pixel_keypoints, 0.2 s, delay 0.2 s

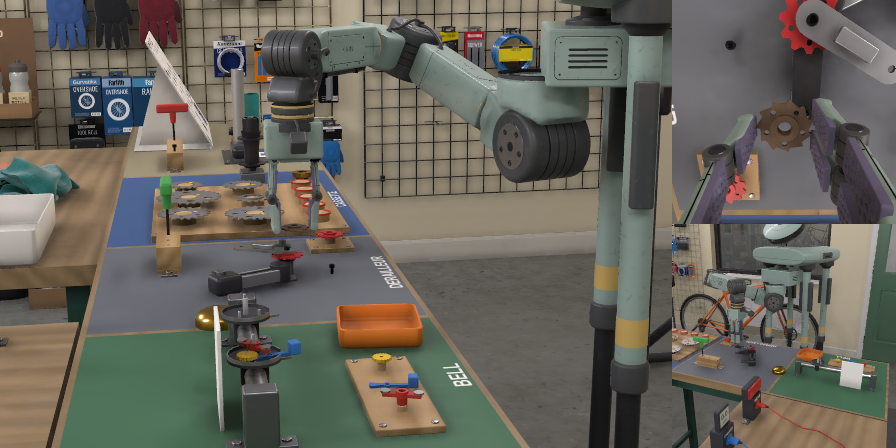R -62 -9 1682, 1 97 23, -99 4 -13, 42. Base. Camera 452, -1 -97 -23

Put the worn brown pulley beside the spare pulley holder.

R489395514508510513473512514
